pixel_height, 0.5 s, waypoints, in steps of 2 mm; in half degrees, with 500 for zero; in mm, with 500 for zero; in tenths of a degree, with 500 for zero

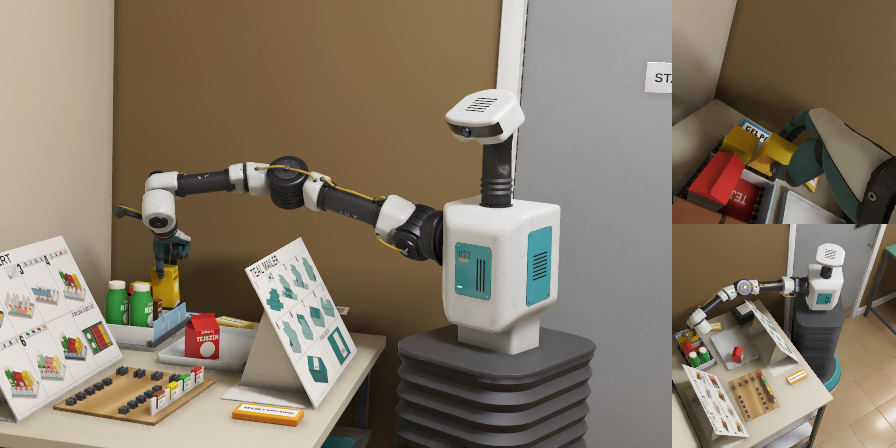R -401 457 2233, -6 97 22, 18 -21 96, 34, tips 15 21 124, 24 70 125, 7 70 125, -10 42 56, -22 42 51. Base. Camera 1470, 1 14 99, 100 -5 0

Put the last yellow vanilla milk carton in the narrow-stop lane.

R164274500498500500485t501517496i499493498m500492497r500500500l500500500 B500500500
